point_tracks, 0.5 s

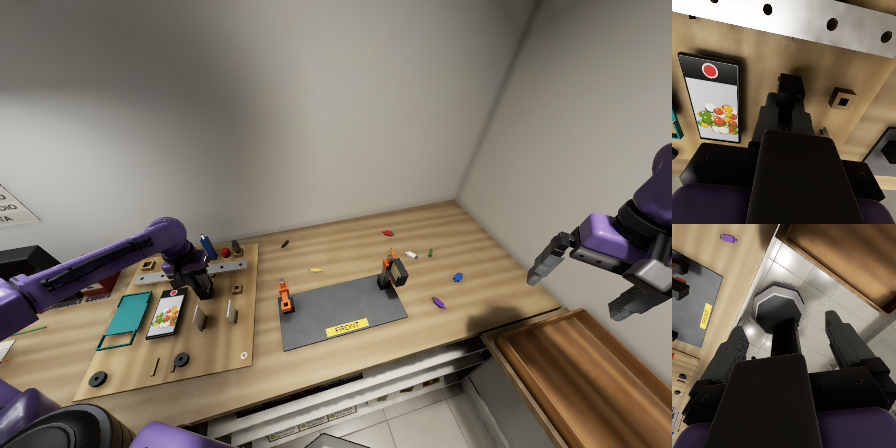R 363 102 368, 0 72 69, 84 38 -40, 94. L -394 176 705, 0 73 69, 98 -13 14, 18. Base. Camera 684, 0 -73 -69
0: (642.9, 235.6, 0.285)
1: (530.4, 272.7, 0.390)
2: (622.9, 309.4, 0.345)
10: (182.1, 257.4, 0.622)
11: (206.7, 282.3, 0.707)
12: (193.0, 284.3, 0.702)
base: (0.000, 0.000, 0.000)

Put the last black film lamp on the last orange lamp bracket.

0: (643.3, 235.8, 0.285)
1: (530.6, 272.8, 0.390)
2: (623.3, 309.6, 0.345)
10: (192.0, 250.5, 0.559)
11: (214.5, 278.5, 0.644)
12: (206.6, 279.9, 0.641)
